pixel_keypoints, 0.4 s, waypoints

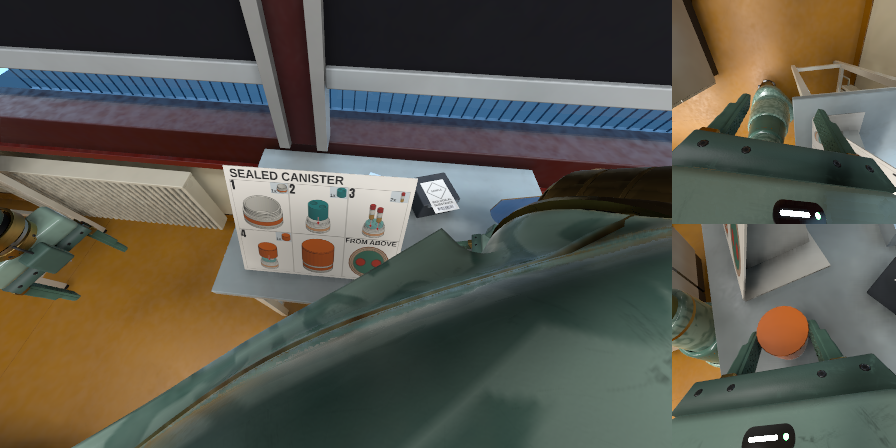R 287 96 598, -72 15 68, 27 -84 47, 63. L -439 82 407, 0 49 87, 42 -79 44, 89. Base. Camera 1477, 0 -49 -87

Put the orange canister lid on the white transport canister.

R658549503605572506606534499 L177524500
